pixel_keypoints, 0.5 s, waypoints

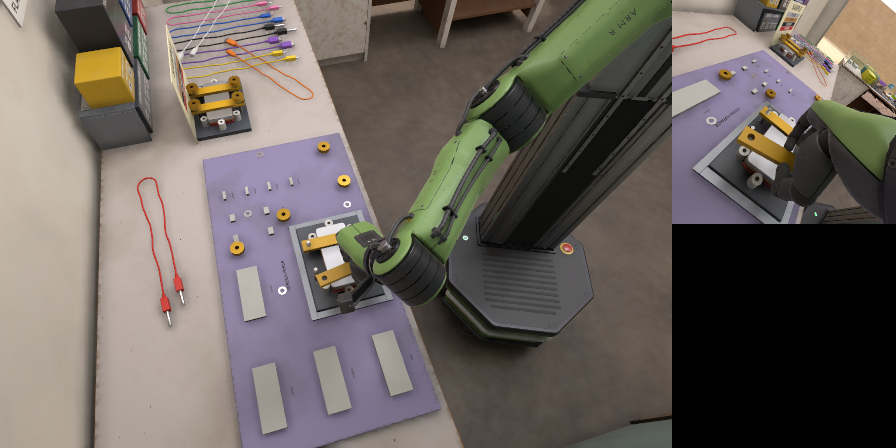R 27 77 705, -3 51 86, -39 -80 46, 9, tips 17 30 107, 18 63 108, 7 45 62, -10 43 56. Base. Camera 728, 1 -51 -86

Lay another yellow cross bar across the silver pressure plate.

R511504532508561533505546527t501504497i501493497m500500500r500500500 B500500500
